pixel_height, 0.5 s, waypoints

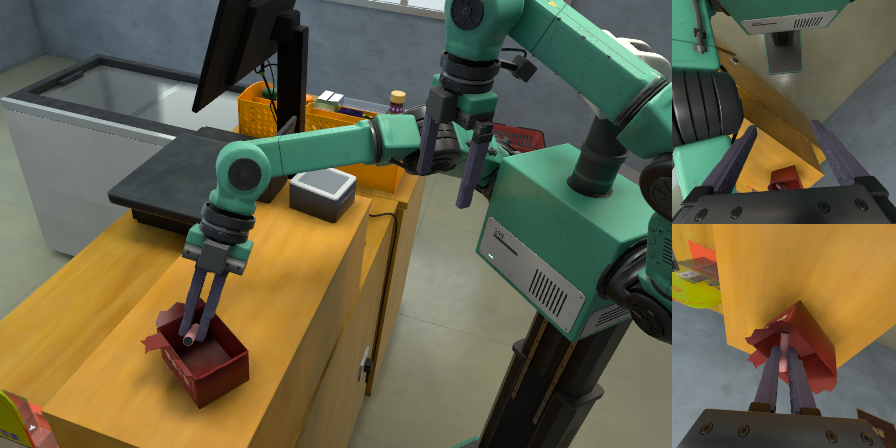R -153 562 501, -26 88 -40, 97 24 -11, 11. L 174 378 621, 0 100 0, 45 0 -89, 80. Camera 628, 4 60 80, 100 -7 0

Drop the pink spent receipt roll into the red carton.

R193331059501500500513 L443180251500500500500
